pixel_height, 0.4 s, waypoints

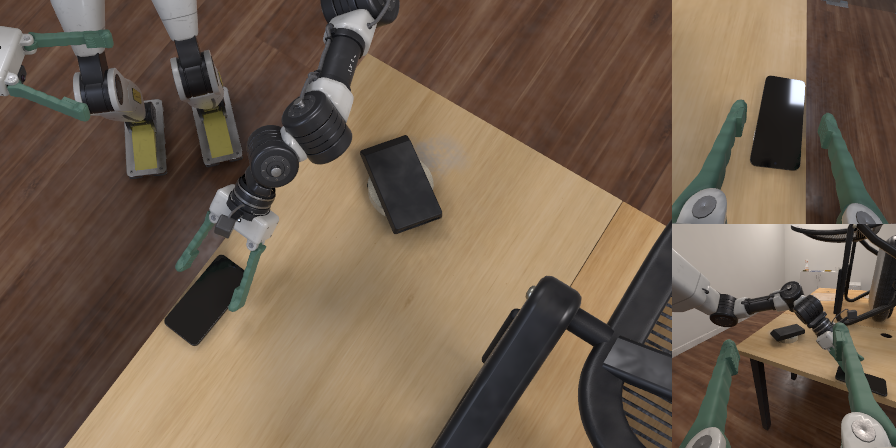R -386 1156 677, 99 7 -14, -12 -15 -98, 124. L -229 1374 418, -44 68 -58, -80 0 61, 97. Camera 1424, -2 94 35, 100 2 0

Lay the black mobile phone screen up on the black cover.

R092073268 L206296023500500500500
